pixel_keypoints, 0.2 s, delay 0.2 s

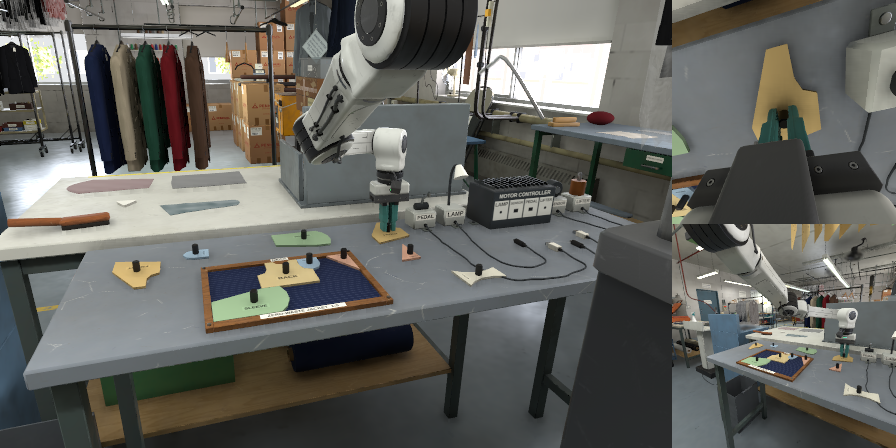R 140 5 1227, 0 94 33, 97 -8 23, 13. Base. Camera 1295, 1 -94 -33

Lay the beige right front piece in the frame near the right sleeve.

R549422483544488485551487482 B500500500
